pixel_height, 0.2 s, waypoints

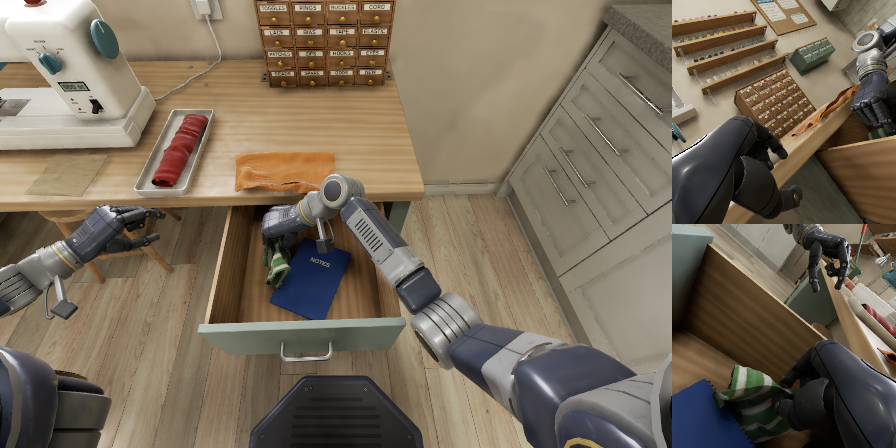R -139 617 361, -20 98 0, -98 -20 -2, 0, tips 15 39 123, 17 54 124, 7 45 62, -10 43 56, -22 42 51. L -378 516 352, 48 67 57, -43 74 -51, 22, tips 15 -21 124, 15 -73 125, 7 -44 74, -10 -40 66, -21 -39 59. Base. Head 0 55. Camera 744, 0 82 57, 100 0 0

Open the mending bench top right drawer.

R279247125500500500500t502516494i503485494r500500500l501499500 L155225229500500500501t500499500i500500500m500500499r500500500l499500499
